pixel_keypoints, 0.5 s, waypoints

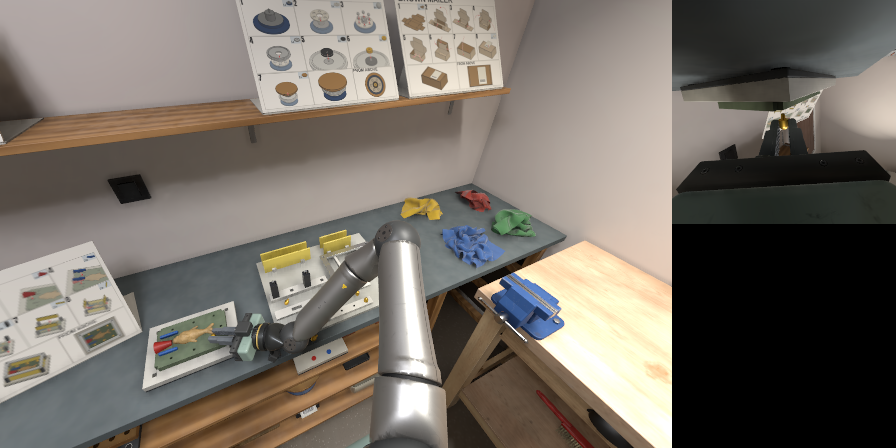R -327 303 718, -99 5 16, -10 60 -80, 12. Base. Camera 1604, 0 -80 -60

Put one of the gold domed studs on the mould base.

R422669505382663498379672512 B500500500
